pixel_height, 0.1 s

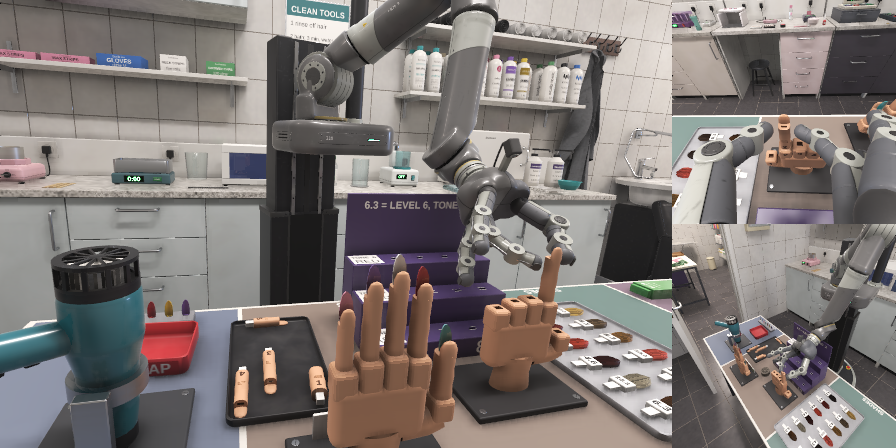R 295 144 500, 27 44 -85, -96 9 -26, 28, tips 0 -27 176, 30 111 167, 0 24 178, -30 111 167. Camera 342, 1 22 97, 100 -5 0

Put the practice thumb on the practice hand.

R542253198500500500505t500497500i500512491m500502500r500512491
